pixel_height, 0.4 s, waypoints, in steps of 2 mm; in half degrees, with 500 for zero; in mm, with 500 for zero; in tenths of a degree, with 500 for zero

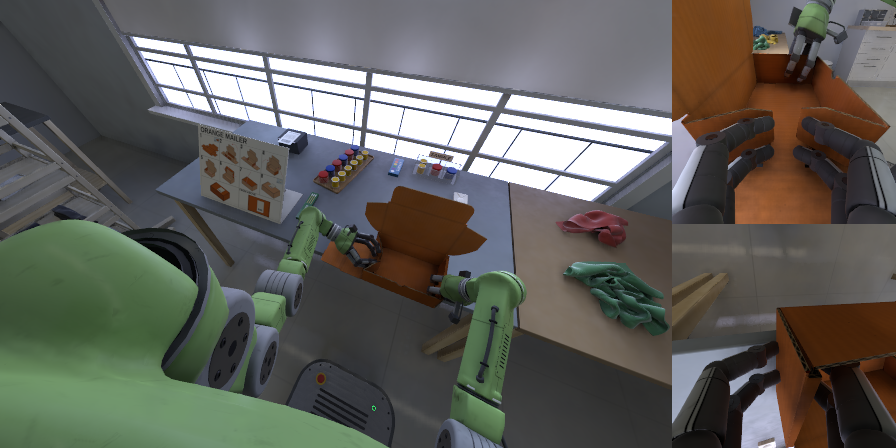R 329 697 282, -9 92 38, -92 -23 33, 4, tips 18 -11 142, 18 9 142, -18 10 142, -18 -10 142. L 134 686 395, 86 35 -39, -41 0 -91, 29, tips 18 26 144, 18 -18 142, -18 -19 142, -18 19 142. Base. Camera 1502, 0 78 62, 100 0 0

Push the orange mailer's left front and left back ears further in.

R436290398499500501496t500510496i500483492m500480490r500521488 L383259408500500500526t500511502i500481504m500482504r500518504 B500500500
